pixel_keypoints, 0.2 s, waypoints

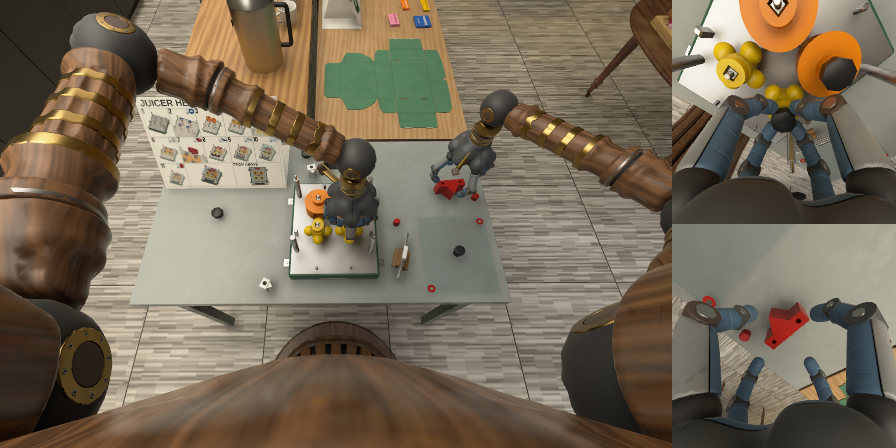R 388 -153 971, 0 44 90, -10 -89 43, 104, tips 0 -62 179, 61 0 179, 0 62 179, -62 0 179. L 39 -5 853, 0 44 90, 3 -90 44, 31, tips 0 24 179, 25 -1 179, 0 -26 179, -25 0 179. Base. Head 0 64. Camera 898, 0 -44 -90

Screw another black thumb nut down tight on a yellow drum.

R633392500624450502613407498t500501500i501500500m500500500r500500500 L515464499516488495511503504t500487493i483500491m499518491r518502491 B500500500
